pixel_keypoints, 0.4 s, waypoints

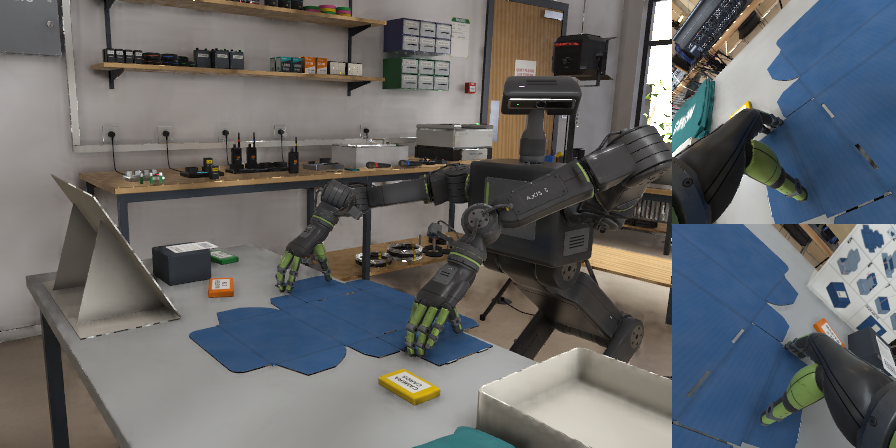R -67 140 1361, 4 98 22, -81 16 -57, 96, tips 15 -12 123, 21 106 124, 4 113 125, -13 107 122, -28 104 102. L 181 206 1036, 5 97 25, 81 -18 56, 96, tips 15 12 123, 21 -107 124, 5 -113 125, -13 -107 122, -28 -104 102. Base. Camera 1202, 1 -98 -20

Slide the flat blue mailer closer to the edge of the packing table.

R483510518507570520469590523t500500500i500499500m500489502r500500500l500500500 L613569525636642526594673530i500501500m499509501 B500501500
